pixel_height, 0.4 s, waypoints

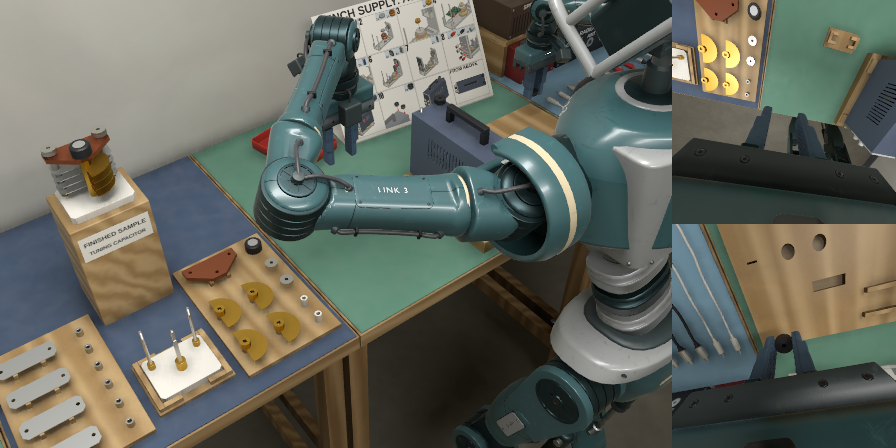R 415 922 1462, 0 100 0, -82 0 -57, 22. L -25 730 991, 0 100 0, 82 0 57, 34. Base. Camera 1001, -3 67 74, 100 4 0

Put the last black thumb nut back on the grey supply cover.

R501066183500500500478 L339151271
